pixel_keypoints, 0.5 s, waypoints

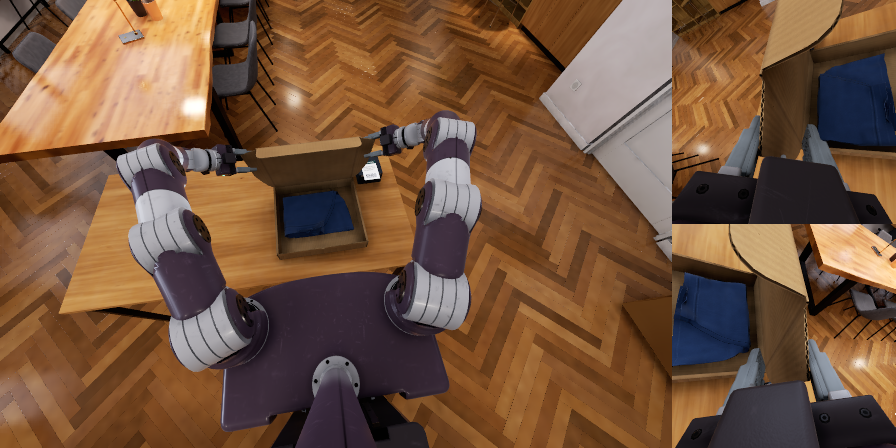R 118 -287 890, -77 2 64, -13 -98 -12, 50. L -309 -227 862, 65 -17 74, 13 98 11, 49. Base. Camera 1004, 0 -45 -89

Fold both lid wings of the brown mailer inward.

R562391524531415498529391504 L382424522419436498417412504 B500500500
